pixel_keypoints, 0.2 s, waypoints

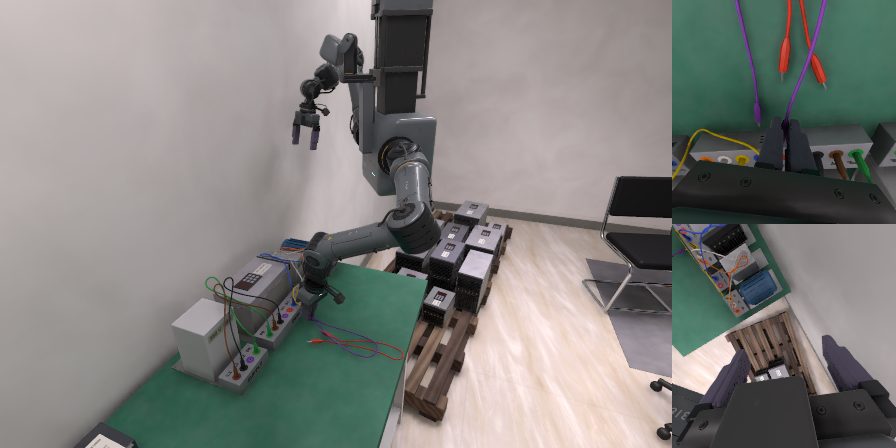R -128 -322 1403, -14 92 37, -74 -34 58, 94. L -90 290 1118, -20 82 54, -62 32 -71, 10. Base. Camera 817, -2 -89 -45

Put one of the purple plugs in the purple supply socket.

R471334500 L486577462473620468478616460 B500500500
